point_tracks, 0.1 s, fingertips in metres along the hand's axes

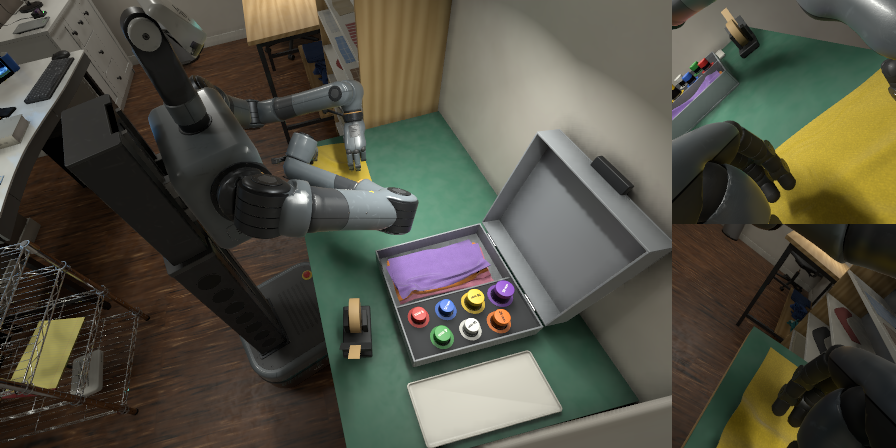R -96 -197 1157, 13 53 84, -9 -84 54, 34, tips 17 21 123, 26 71 125, 6 72 124, -13 40 67. L 60 -213 1143, 13 56 82, -8 -82 57, 34, tips 17 -22 124, 26 -73 125, 6 -73 125, -13 -40 67. Base. Camera 1599, -13 -58 -80
0: (299.8, 140.3, 1.057)
1: (307.6, 171.8, 1.143)
2: (307.0, 160.2, 1.172)
3 thumb: (0.017, 0.021, 0.123)
4 index: (0.026, 0.071, 0.125)
5 middle: (0.006, 0.072, 0.124)
6 ring: (-0.013, 0.040, 0.067)
10: (349.2, 133.2, 1.044)
11: (351.7, 154.9, 1.158)
12: (353.5, 166.2, 1.127)
13 thumb: (0.017, -0.022, 0.124)
14 index: (0.026, -0.073, 0.125)
15 middle: (0.006, -0.073, 0.125)
16 ring: (-0.013, -0.040, 0.067)
base: (0.000, 0.000, 0.000)

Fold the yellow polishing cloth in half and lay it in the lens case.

0: (299.6, 137.4, 1.071)
1: (307.3, 168.8, 1.156)
2: (306.8, 158.8, 1.183)
3 thumb: (0.017, 0.024, 0.123)
4 index: (0.026, 0.069, 0.125)
5 middle: (0.006, 0.069, 0.124)
10: (348.4, 130.0, 1.060)
11: (351.1, 153.8, 1.170)
12: (352.6, 163.2, 1.140)
13 thumb: (0.017, -0.024, 0.123)
14 index: (0.026, -0.070, 0.124)
15 middle: (0.006, -0.069, 0.125)
base: (0.000, 0.000, -0.001)
